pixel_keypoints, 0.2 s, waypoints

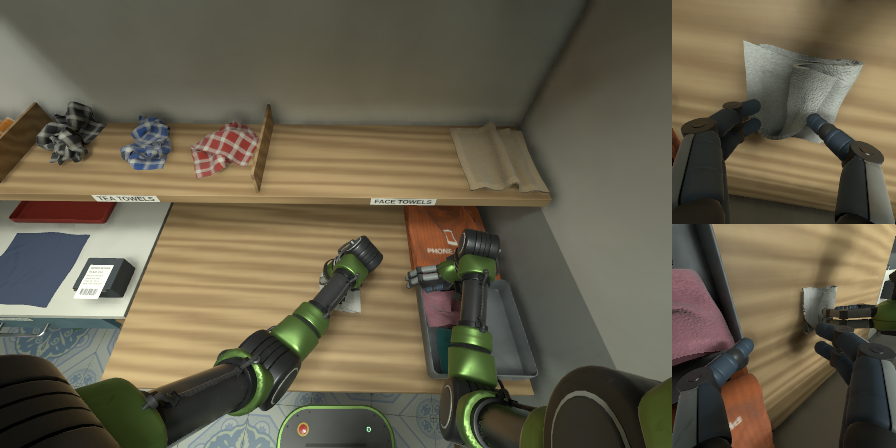R 244 178 891, -63 45 64, -78 -37 -51, 68, tips 0 -43 146, 12 42 147, -12 42 147. L 19 192 965, 9 50 86, -100 5 8, 51, tips 0 34 146, 12 -33 147, -12 -33 147. Base. Head 0 54. Camera 968, 0 -58 -82

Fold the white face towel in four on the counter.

R619568500593597502572583498t500500500i500500500m500500500 L494567501491589501510588498t500500500i500500500m500500500 B500500500 E500500
